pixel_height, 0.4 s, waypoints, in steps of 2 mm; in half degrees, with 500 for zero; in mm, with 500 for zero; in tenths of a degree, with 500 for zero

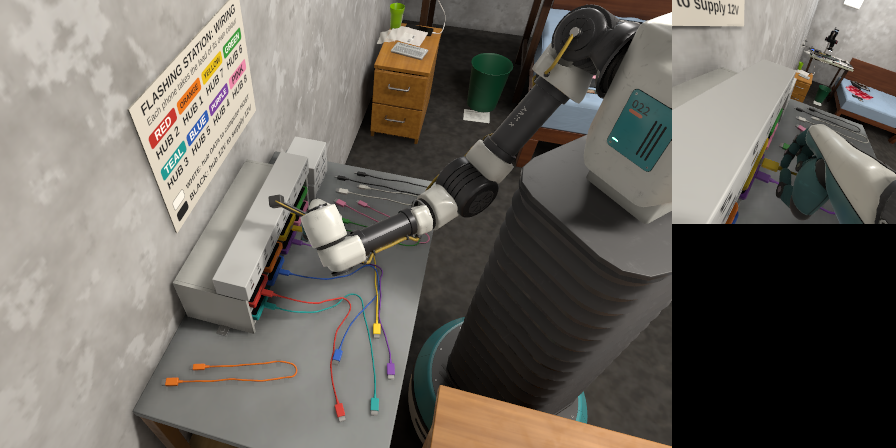R -70 885 733, -33 93 13, 31 -2 95, 0, tips 15 38 106, 19 52 109, 7 45 63, -10 43 56, -22 41 51. Base. Camera 1768, 0 76 65, 100 0 0

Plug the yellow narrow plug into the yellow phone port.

R302229442500500501501t506519488i505481485m500500500r500500500l500500500 B500500500
